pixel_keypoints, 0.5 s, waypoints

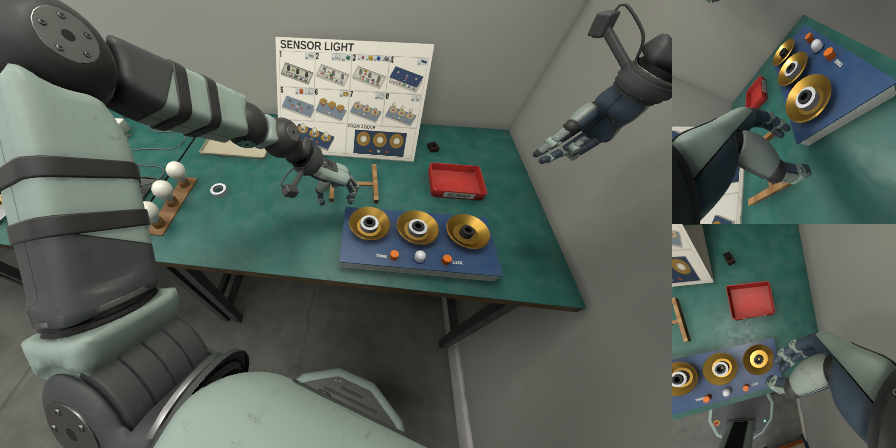R 345 -119 437, -67 57 48, 63 9 77, 15, tips 12 25 104, 20 53 105, 5 53 105, -8 34 56. L 0 -57 622, 1 58 82, -99 14 -9, 52, tips 13 -7 104, 20 -71 106, 5 -72 105, -8 -34 56. Base. Head 22 54. Camera 547, 0 -58 -81

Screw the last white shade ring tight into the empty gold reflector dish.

R792305500705386496705397504t500500500i500500500m500500500r500500500 L414392594412452575442442584t500500500i500500500m499500500r500500500 B500500500
